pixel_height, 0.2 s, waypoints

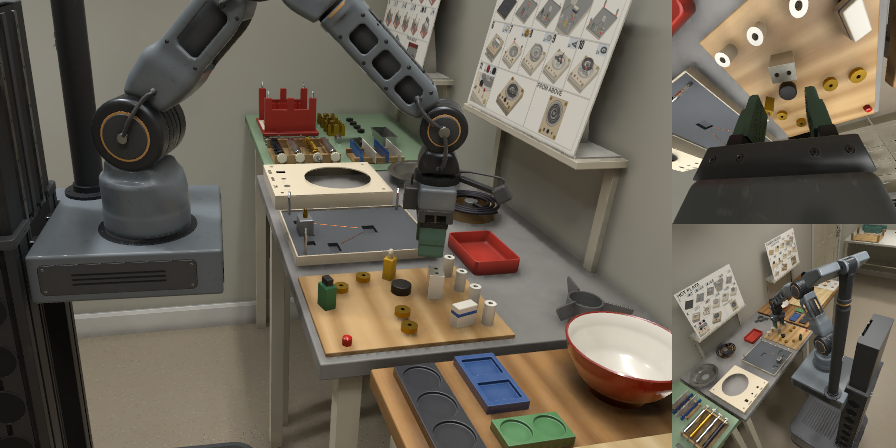R 167 398 871, 0 100 0, -8 0 -100, 49. Base. Camera 501, 2 40 92, 100 -5 0

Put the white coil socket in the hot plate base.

R429248089500500500500 B500500500
